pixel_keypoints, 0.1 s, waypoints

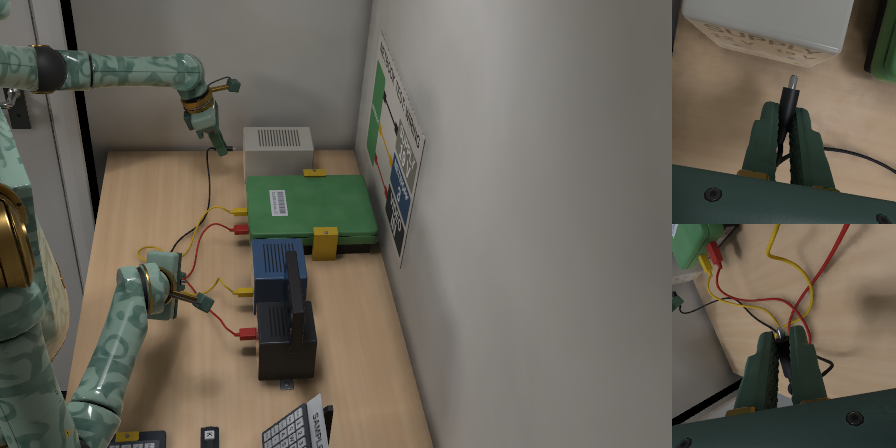R -284 103 1337, 7 1 100, -8 100 -1, 11. L -263 -175 1710, 28 71 65, 14 64 -76, 11. Base. Camera 1064, 8 -77 -64

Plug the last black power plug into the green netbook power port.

R322590500343576500343592500 L368345515390410517389402512 B500500500
